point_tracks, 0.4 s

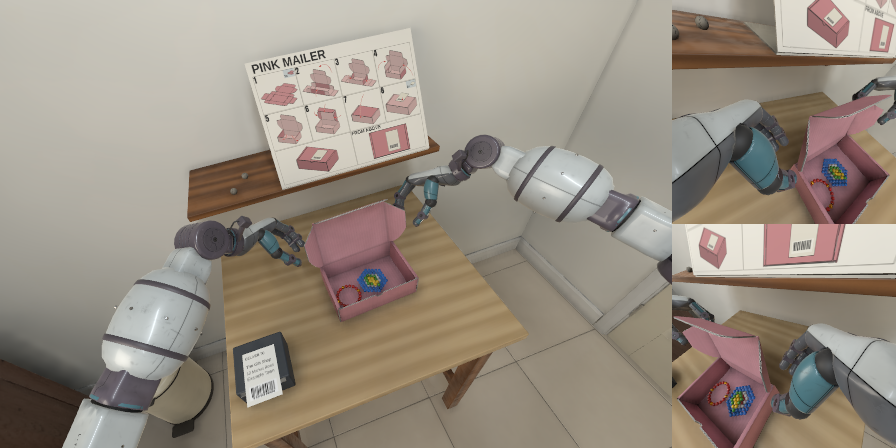R 208 -25 865, -36 91 23, -57 -40 72, 47, tips 21 25 153, 30 92 155, 6 92 154. L -106 74 806, 73 54 42, 4 59 -81, 47, tips 21 -25 153, 30 -91 155, 6 -92 155. Base. Camera 1551, -11 -69 -71
0: (425.3, 174.6, 0.838)
1: (416.5, 218.7, 0.841)
2: (399.2, 209.8, 0.889)
3: (0.021, 0.025, 0.153)
4: (0.030, 0.092, 0.155)
5: (0.006, 0.092, 0.154)
10: (257.6, 226.9, 0.756)
11: (294.3, 259.4, 0.779)
12: (296.1, 242.9, 0.833)
13: (0.021, -0.025, 0.153)
14: (0.030, -0.091, 0.155)
15: (0.006, -0.092, 0.155)
base: (0.000, 0.000, 0.000)

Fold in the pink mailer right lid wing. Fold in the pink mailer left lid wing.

0: (425.1, 183.5, 0.892)
1: (411.7, 220.3, 0.856)
2: (393.7, 212.5, 0.905)
3: (0.022, 0.023, 0.153)
5: (0.006, 0.093, 0.154)
10: (255.8, 238.7, 0.803)
11: (297.9, 258.9, 0.796)
12: (300.5, 243.0, 0.853)
13: (0.021, -0.024, 0.153)
14: (0.030, -0.092, 0.155)
base: (0.000, 0.000, -0.001)
